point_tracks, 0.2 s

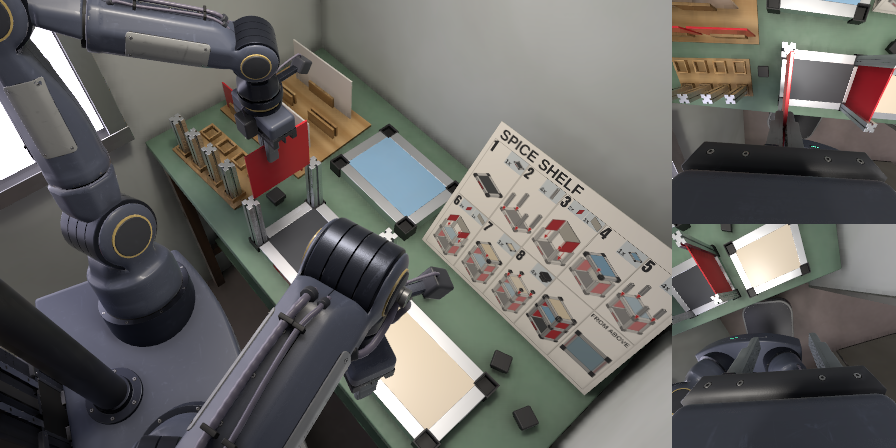R 14 157 610, 0 54 84, 40 77 -49, 70. L -116 -126 920, 0 53 85, 64 65 -41, 3. Base. Camera 1746, 0 -53 -85
0: (350.2, 318.0, 0.509)
1: (332.0, 323.8, 0.632)
2: (363.9, 393.2, 0.588)
10: (261.1, 101.9, 0.818)
11: (273.2, 155.4, 0.915)
12: (265.3, 147.5, 0.924)
base: (0.000, 0.000, 0.000)

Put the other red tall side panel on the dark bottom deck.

0: (350.1, 318.1, 0.509)
1: (331.9, 323.8, 0.632)
2: (363.8, 393.3, 0.588)
10: (261.4, 104.8, 0.822)
11: (272.9, 157.2, 0.920)
12: (266.1, 150.4, 0.928)
